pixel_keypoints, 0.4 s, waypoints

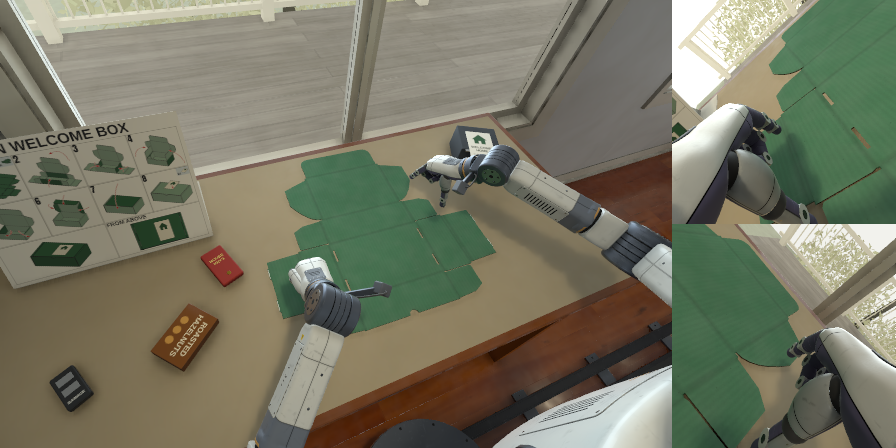R 252 -96 1007, -16 51 85, -65 -70 29, 70, tips 15 -11 123, 15 104 124, 6 44 75, -10 40 67, -21 39 63. L -45 141 801, -11 49 86, 29 85 -44, 68, tips 15 10 124, 15 -102 125, 6 -44 74, -10 -40 66, -21 -39 60. Base. Camera 775, 9 -59 -80

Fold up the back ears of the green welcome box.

R609403499599456505581435493t500520493i500479489m500500500r500500500l500501497 L479545519478597525476560510t500480492i501525484m500500501r500500500l500500500 B500500500
